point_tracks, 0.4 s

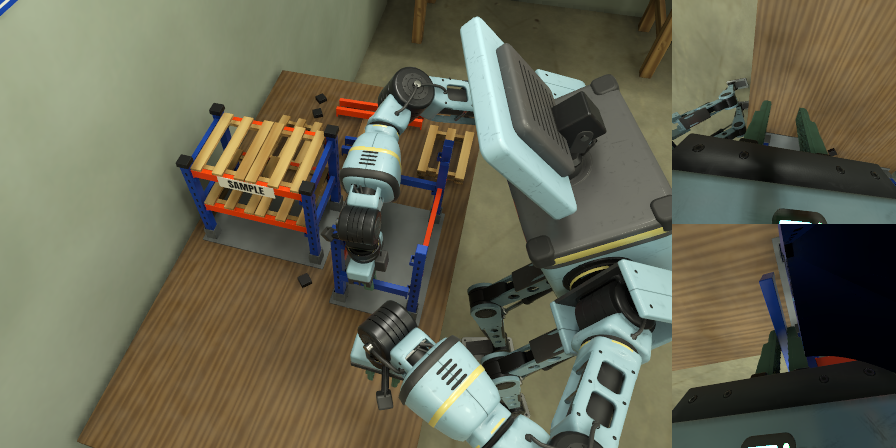R 75 127 1160, 15 60 79, 30 -78 54, 11. L 88 284 977, 4 58 81, -95 -22 21, 35. Base. Camera 1198, -4 -57 -82
0: (363.5, 250.1, 1.066)
1: (367.3, 286.4, 1.151)
2: (370.9, 274.6, 1.168)
10: (384.6, 351.2, 0.879)
11: (368.3, 371.4, 0.983)
12: (396.7, 379.8, 0.971)
base: (0.000, 0.000, 0.000)

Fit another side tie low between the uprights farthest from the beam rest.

0: (363.7, 250.8, 1.069)
1: (368.1, 285.0, 1.157)
2: (370.4, 277.3, 1.168)
10: (384.8, 351.1, 0.879)
11: (368.4, 371.4, 0.982)
12: (396.9, 379.8, 0.971)
